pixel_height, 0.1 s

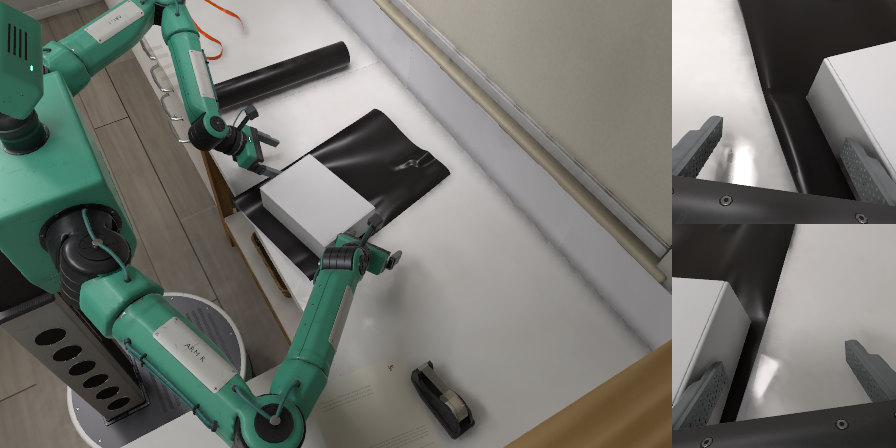R 77 1087 705, 35 67 65, 88 0 -48, 107. L -160 1085 969, 71 67 20, 25 1 -97, 107. Camera 1134, -1 82 58, 100 1 0

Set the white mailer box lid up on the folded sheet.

R371242046501498500503 L278161049498500498503
